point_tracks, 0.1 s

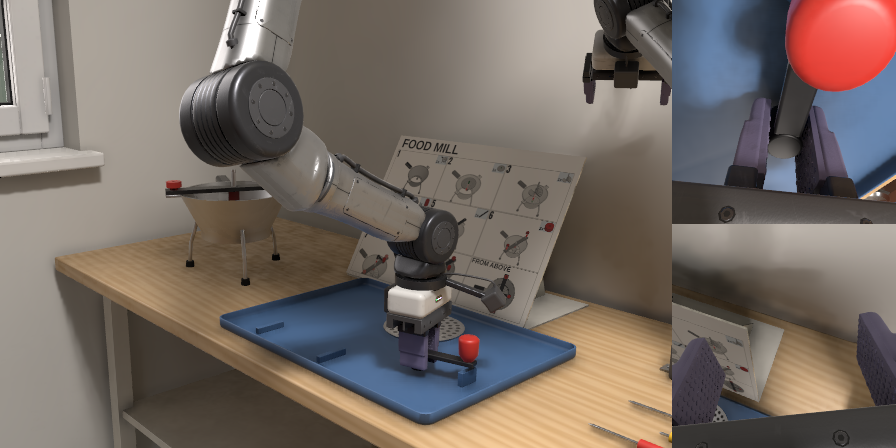R 441 -203 1172, 28 53 80, 92 8 -37, 94. L 114 181 1067, 0 97 23, -54 19 -82, 21. Base. Camera 447, 0 -97 -23
0: (628.4, 31.6, 1.076)
1: (587.0, 88.4, 1.194)
2: (667.1, 89.6, 1.151)
10: (420.0, 270.4, 1.040)
11: (411.0, 359.0, 1.050)
12: (424.2, 349.2, 1.084)
base: (0.000, 0.000, 0.000)

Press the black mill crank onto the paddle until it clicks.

0: (628.4, 31.7, 1.076)
1: (587.0, 88.5, 1.193)
2: (667.1, 89.8, 1.151)
10: (418.0, 247.5, 1.035)
11: (412.3, 334.2, 1.055)
12: (419.2, 329.8, 1.071)
